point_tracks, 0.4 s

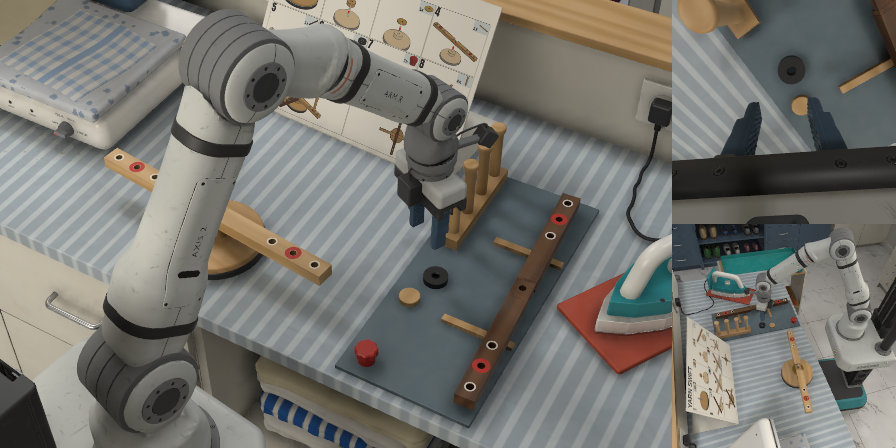R 132 7 1620, 2 71 71, 51 60 -61, 44. Camera 1261, -2 -71 -70
0: (429.9, 166.2, 1.535)
1: (414.1, 214.7, 1.639)
2: (439.0, 241.3, 1.600)

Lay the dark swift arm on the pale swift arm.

0: (488.2, 183.3, 1.528)
1: (464.2, 234.1, 1.628)
2: (500.2, 254.7, 1.598)
